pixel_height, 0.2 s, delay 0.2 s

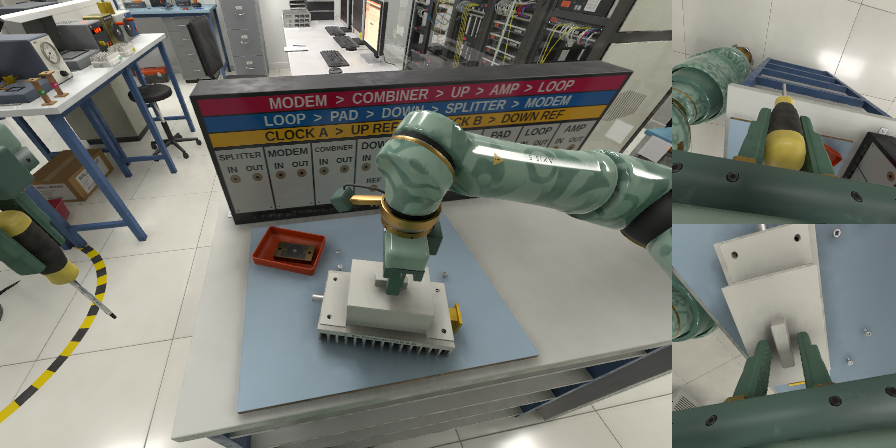R 88 354 246, 1 100 0, 13 0 99, 30. L -327 228 194, 0 100 0, -16 1 99, 29. Base. Head -7 44. Camera 492, 0 70 72, 100 0 0

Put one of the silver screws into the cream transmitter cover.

R382252166500483500490 L036249265500500500471 B500500500
